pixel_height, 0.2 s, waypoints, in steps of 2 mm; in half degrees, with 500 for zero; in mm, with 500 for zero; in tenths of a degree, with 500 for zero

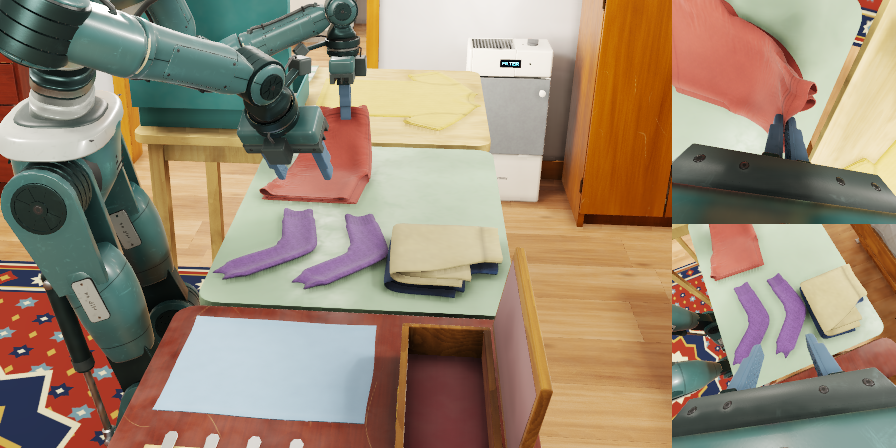R -48 479 1185, 26 81 52, 95 -12 -30, 59. L 19 571 1720, 5 100 -3, 10 3 99, 5. Base. Camera 1414, 0 43 90, 100 0 0

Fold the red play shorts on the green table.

R303169467 L344108429506500499499
